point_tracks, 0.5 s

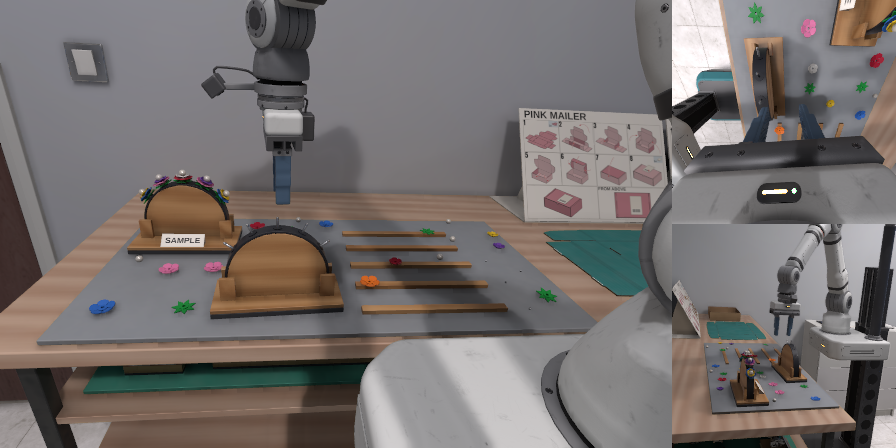R -82 -52 557, -6 90 43, -21 -44 88, 42. Base. Camera 367, 5 -91 -41
0: (280.0, 106.2, 0.505)
1: (282.2, 196.3, 0.530)
2: (279.0, 181.6, 0.585)
base: (0.000, 0.000, 0.000)

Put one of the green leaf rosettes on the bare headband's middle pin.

0: (287.3, 153.1, 0.600)
1: (290.0, 227.9, 0.624)
2: (283.8, 213.2, 0.677)
